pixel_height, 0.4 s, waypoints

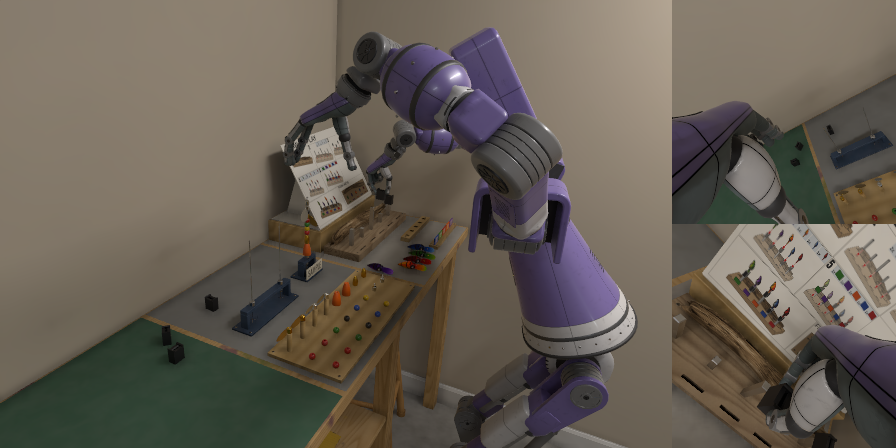R 168 535 1602, 21 98 8, -91 16 39, 15, tips 15 25 124, 15 65 126, 6 45 63, -10 43 56. L -19 248 915, 0 100 0, 94 0 -34, 96, tips 15 12 123, 21 -106 124, 4 -106 125, -13 -107 122. Base. Camera 711, 1 38 92, 100 -3 0

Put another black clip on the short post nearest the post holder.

R380198121501491496485t500509498i501492498r500500500 L322160463
